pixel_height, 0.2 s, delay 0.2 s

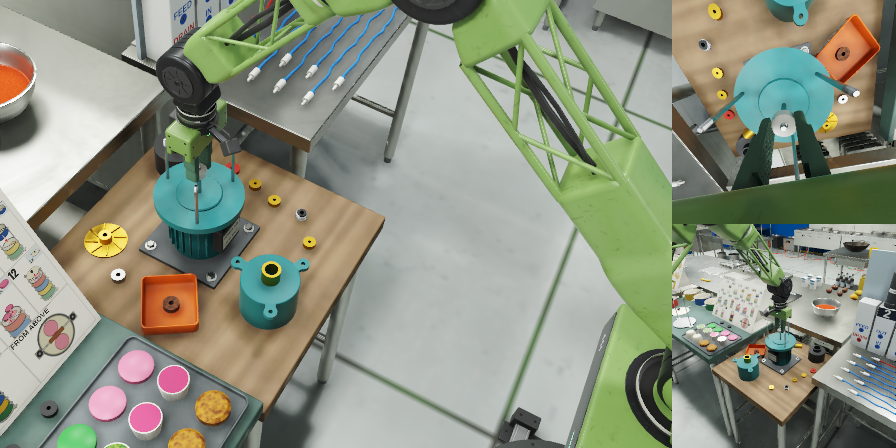R -118 991 870, 0 100 0, -45 0 -89, 27. Base. Camera 1190, 10 78 62, 99 -12 0

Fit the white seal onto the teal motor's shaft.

R198185164500500500473 B500500500
